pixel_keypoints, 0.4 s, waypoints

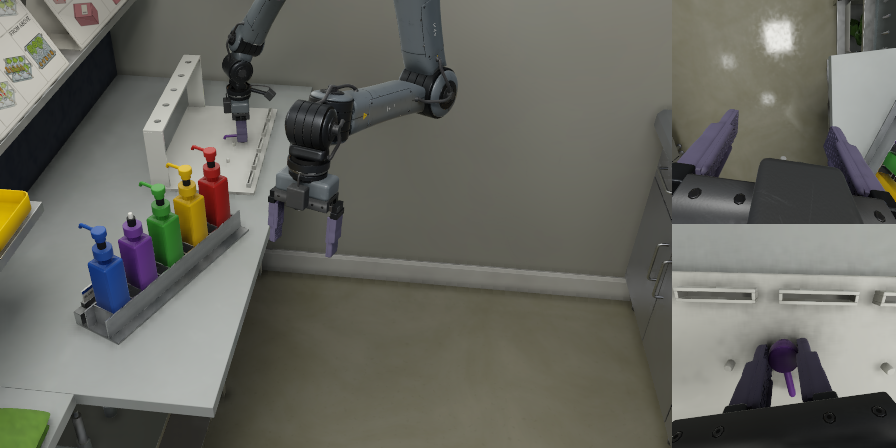R -270 -257 2268, -1 80 60, 13 59 -79, 29. L -55 27 1341, -8 88 46, -92 -25 32, 94. Base. Camera 1183, 1 -80 -60

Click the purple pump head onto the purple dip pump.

R403305496405358491405364501 B500500500
